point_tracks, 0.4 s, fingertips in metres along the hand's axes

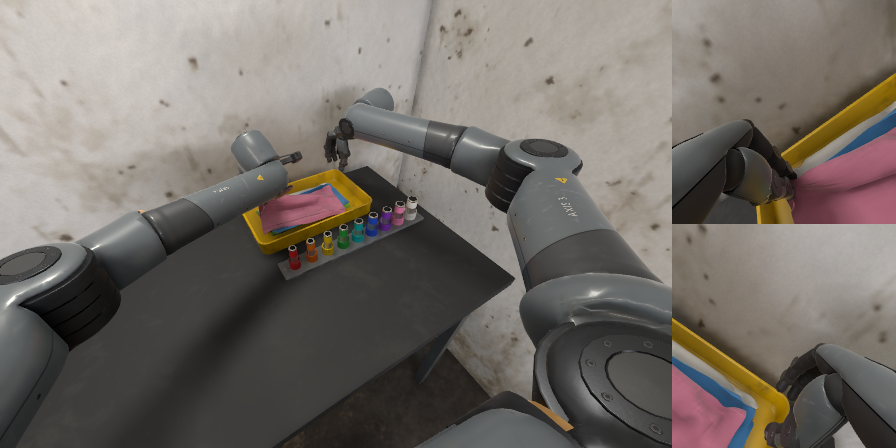R 2 -186 784, -9 71 70, -51 -63 58, 37, tips 17 20 123, 26 73 125, 6 73 124, -15 73 121. L -199 -75 722, 1 70 72, 54 60 -59, 0, tips 15 -40 125, 24 -53 126, 6 -53 125, -13 -47 121. Base. Camera 1310, 0 -74 -68
0: (339.7, 121.5, 0.700)
1: (340.7, 165.6, 0.767)
2: (330.9, 156.2, 0.800)
3 thumb: (0.017, 0.020, 0.123)
4 index: (0.026, 0.073, 0.125)
5 middle: (0.006, 0.073, 0.124)
6 ring: (-0.015, 0.073, 0.121)
10: (252.3, 158.0, 0.636)
11: (264.1, 198.0, 0.716)
12: (261.4, 194.0, 0.728)
13 thumb: (0.015, -0.040, 0.125)
14 index: (0.024, -0.053, 0.126)
15 middle: (0.006, -0.053, 0.125)
16 ring: (-0.013, -0.047, 0.121)
base: (0.000, 0.000, 0.000)

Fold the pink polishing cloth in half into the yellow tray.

0: (339.7, 121.6, 0.700)
1: (340.7, 165.7, 0.767)
2: (331.0, 156.3, 0.800)
5 middle: (0.006, 0.074, 0.124)
10: (250.2, 160.9, 0.660)
11: (261.9, 199.6, 0.739)
12: (259.3, 195.7, 0.751)
13 thumb: (0.022, -0.080, 0.105)
14 index: (0.022, -0.028, 0.114)
15 middle: (0.006, -0.041, 0.119)
